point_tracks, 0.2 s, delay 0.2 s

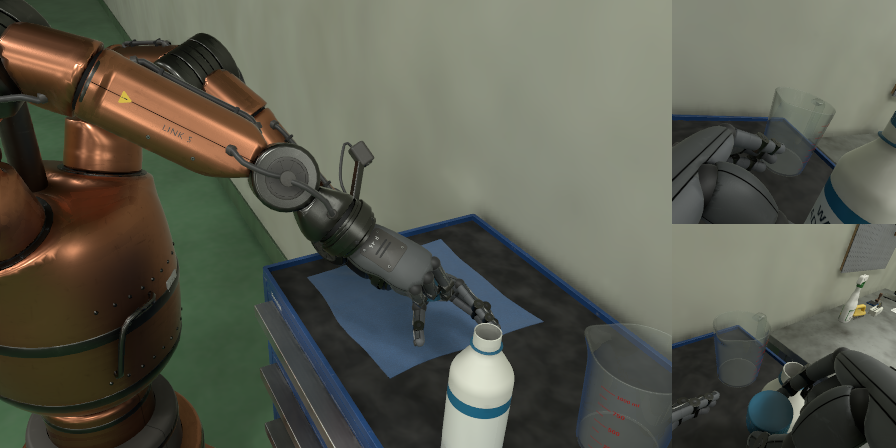R 106 72 716, 41 50 76, 71 34 -61, 19, tips 13 17 104, 13 60 105, 6 38 52, -8 36 47. L 152 137 790, 22 77 -60, -97 12 -19, 81, tips 12 11 103, 18 -88 104, 3 -90 106, -11 -90 102. Camera 645, -1 -86 -51
0: (391.7, 234.8, 0.625)
1: (414.4, 278.8, 0.728)
2: (442.1, 292.8, 0.704)
3: (0.013, 0.017, 0.104)
4: (0.013, 0.060, 0.105)
5: (0.006, 0.038, 0.052)
6: (-0.008, 0.036, 0.047)
10: (426.8, 255.2, 0.861)
11: (418.1, 338.1, 0.780)
12: (492.8, 325.4, 0.800)
13: (0.012, 0.011, 0.103)
14: (0.018, -0.088, 0.104)
15: (0.003, -0.090, 0.106)
16: (-0.011, -0.090, 0.102)

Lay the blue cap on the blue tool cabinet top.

0: (366.4, 248.4, 0.661)
1: (400.3, 292.5, 0.757)
2: (415.0, 301.9, 0.741)
3: (0.013, 0.027, 0.102)
4: (0.014, 0.049, 0.103)
5: (0.006, 0.037, 0.053)
6: (-0.009, 0.035, 0.047)
10: (419.4, 230.9, 0.890)
11: (410.0, 308.5, 0.809)
12: (482.4, 297.1, 0.829)
13: (0.013, 0.012, 0.103)
14: (0.018, -0.089, 0.105)
15: (0.003, -0.089, 0.106)
